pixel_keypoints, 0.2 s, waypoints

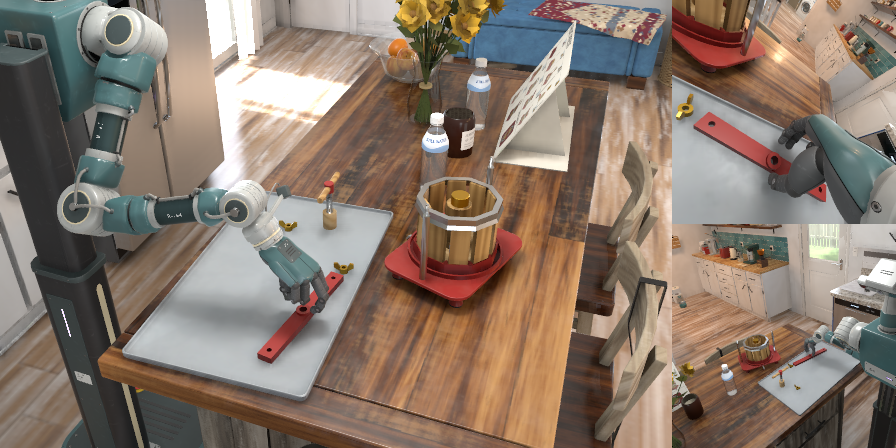R -64 144 1315, 2 82 58, 87 27 -41, 46, tips 15 16 125, 24 77 125, 6 77 125, -10 41 66, -21 40 59. Base. Camera 904, -2 -83 -56

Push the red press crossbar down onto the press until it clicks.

R463538502451605501480621501t500500500i500500500m500500501l500500500 B500500500
